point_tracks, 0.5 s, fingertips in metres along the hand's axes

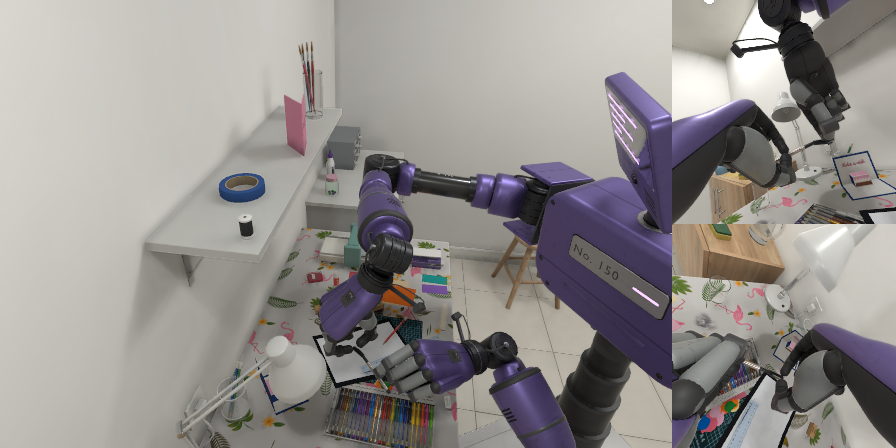R 52 346 1212, 16 67 72, -91 38 -15, 0, tips 30 62 196, 31 100 199, 11 76 129, -17 71 115, -37 68 105. L 111 407 1132, -85 48 22, 44 41 80, 0, tips 30 -67 196, 32 -92 198, 12 -79 110, -17 -75 98, -39 -74 89. Camera 1149, -1 -84 -54
0: (347.3, 324.4, 1.125)
1: (356.5, 344.3, 1.213)
2: (350.1, 347.2, 1.210)
3 thumb: (0.030, 0.062, 0.196)
4 index: (0.031, 0.100, 0.199)
5 middle: (0.011, 0.076, 0.129)
6 ring: (-0.017, 0.071, 0.115)
7 little: (-0.037, 0.068, 0.105)
10: (417.7, 358.5, 1.106)
11: (378.5, 378.0, 1.140)
12: (375.7, 377.0, 1.124)
13 thumb: (0.030, -0.067, 0.196)
14 index: (0.032, -0.092, 0.198)
15 middle: (0.012, -0.079, 0.110)
16 ring: (-0.017, -0.075, 0.098)
17 little: (-0.039, -0.074, 0.089)

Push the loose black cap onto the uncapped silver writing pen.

0: (349.1, 326.2, 1.121)
1: (358.1, 346.1, 1.209)
2: (351.6, 349.1, 1.206)
3 thumb: (0.030, 0.069, 0.195)
4 index: (0.032, 0.092, 0.198)
5 middle: (0.011, 0.076, 0.130)
7 little: (-0.037, 0.068, 0.104)
10: (417.7, 358.5, 1.106)
11: (378.6, 377.9, 1.140)
12: (375.8, 377.0, 1.124)
13 thumb: (0.035, -0.086, 0.186)
14 index: (0.034, -0.079, 0.192)
15 middle: (0.011, -0.079, 0.110)
16 ring: (-0.018, -0.075, 0.097)
17 little: (-0.038, -0.074, 0.088)
